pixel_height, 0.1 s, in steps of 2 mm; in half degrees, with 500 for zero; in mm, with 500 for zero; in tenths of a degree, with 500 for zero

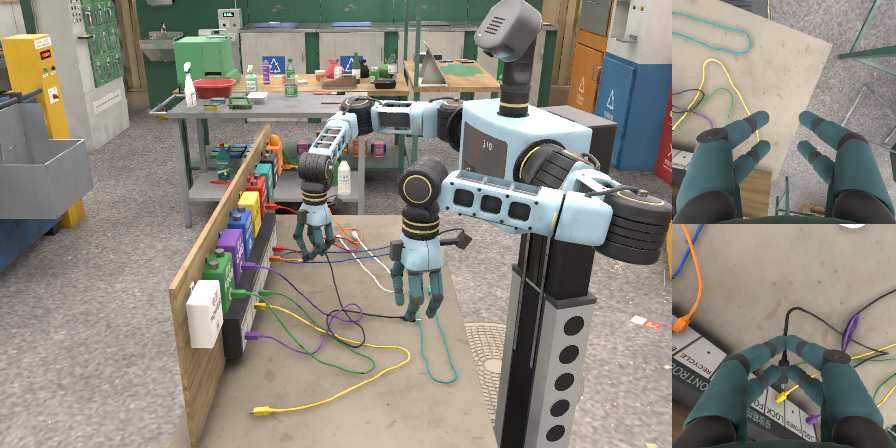R -63 673 1359, -3 100 -4, 72 0 -70, 0, tips 18 -2 130, 19 7 131, -19 10 129, -19 -11 129. L 128 542 887, -2 100 0, 25 0 -97, 30, tips 19 23 131, 19 -23 131, -19 -23 131, -19 23 131. Base. Camera 1657, -1 40 92, 100 1 0

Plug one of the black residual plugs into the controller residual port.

R305263473500555501500t500535469i500451447m500455455r500546456 L414303558500500500499t500500500i500500499m500500500r500500500 B500500500
